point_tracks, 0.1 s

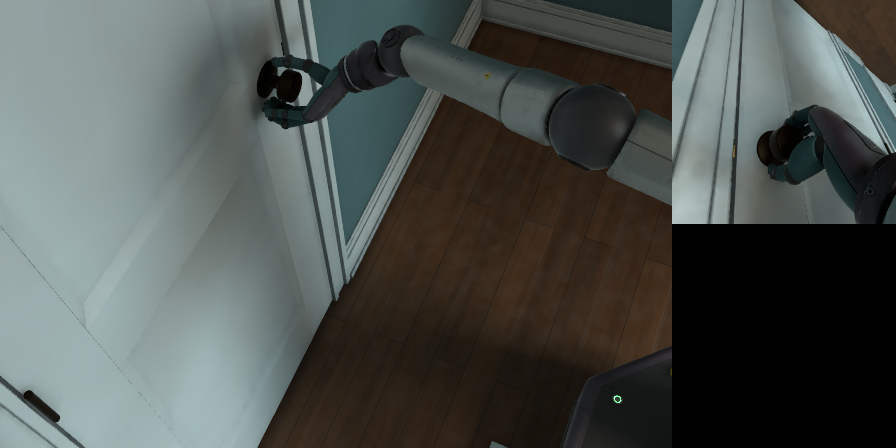R -96 -230 1337, -91 -31 28, -13 85 52, 55, tips 15 12 124, 21 81 125, 4 83 125, -12 83 122, -27 83 111. Camera 1969, -8 -52 -85
0: (343.3, 102.1, 1.303)
1: (278.8, 60.7, 1.317)
2: (274.5, 103.4, 1.356)
3: (0.015, 0.012, 0.124)
4: (0.021, 0.081, 0.125)
5: (0.004, 0.083, 0.125)
6: (-0.012, 0.083, 0.122)
7: (-0.027, 0.083, 0.111)

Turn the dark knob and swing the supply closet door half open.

0: (343.4, 102.3, 1.303)
1: (278.6, 63.1, 1.320)
2: (274.7, 101.4, 1.354)
3: (0.015, 0.016, 0.124)
4: (0.021, 0.076, 0.125)
5: (0.004, 0.078, 0.125)
6: (-0.012, 0.078, 0.122)
7: (-0.028, 0.090, 0.109)
